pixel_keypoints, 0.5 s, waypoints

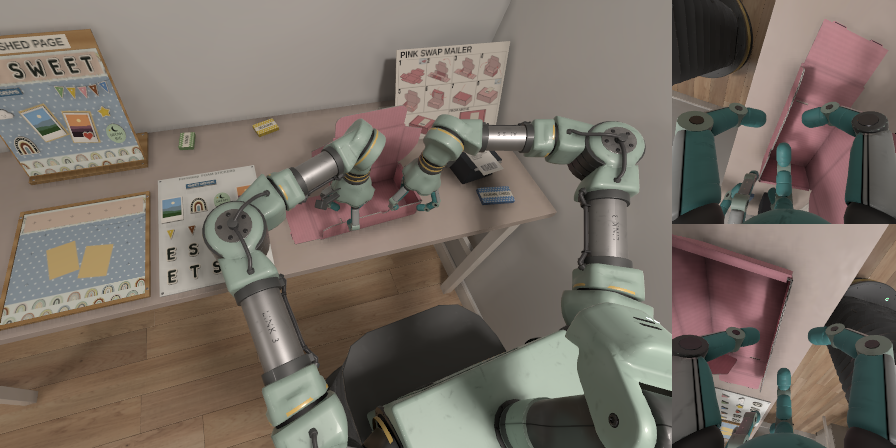R 184 -60 884, -18 48 86, 8 88 -48, 60, tips 0 -38 140, 33 19 139, -33 19 139. L 30 -26 832, -7 52 85, -93 -34 13, 44, tips 0 30 132, 26 -15 133, -26 -15 133. Base. Camera 822, 7 -52 -85

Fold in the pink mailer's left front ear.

R585422504564444505569485501t500500499i500500500m499501501 L514437505499476504520488505t500500500i501500500m500500500 B499499505
